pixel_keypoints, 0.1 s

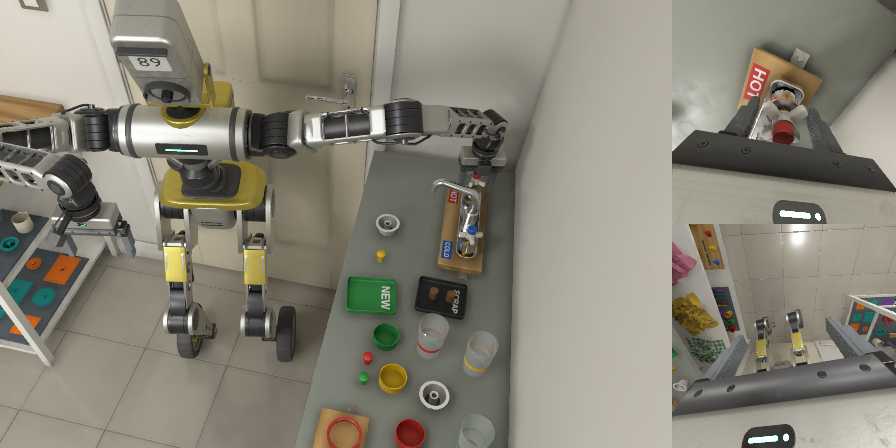R -474 53 1184, -2 66 75, -100 -4 1, 110. L 378 -105 1592, -2 66 75, 100 3 0, 66. Camera 1190, 2 -66 -75

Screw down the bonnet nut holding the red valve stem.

R249478500298539500235536500 L646392501651442501621442500
